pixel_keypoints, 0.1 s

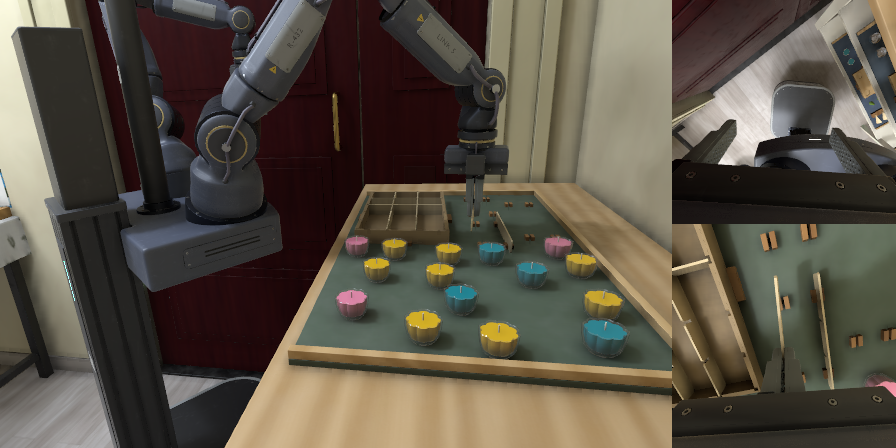R 267 -29 836, 5 95 32, 94 6 -32, 1. L -233 -315 1190, 5 95 32, 63 22 -74, 110. Base. Camera 1166, -5 -95 -32

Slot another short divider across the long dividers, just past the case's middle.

R622377519616468519623468517 L410260500427330500405328500 B500500500
